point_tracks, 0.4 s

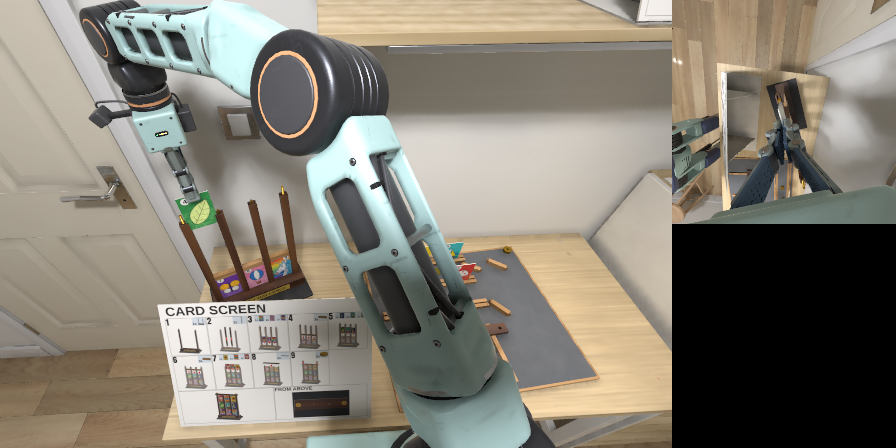R -285 -64 639, 1 69 72, -43 -65 63, 1. Base. Camera 830, 0 -69 -72
0: (165.8, 136.4, 0.552)
1: (190.2, 193.7, 0.632)
2: (188.7, 187.4, 0.645)
base: (0.000, 0.000, 0.000)

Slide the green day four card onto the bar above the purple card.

0: (179.0, 167.8, 0.599)
1: (200.0, 217.4, 0.679)
2: (198.4, 211.3, 0.692)
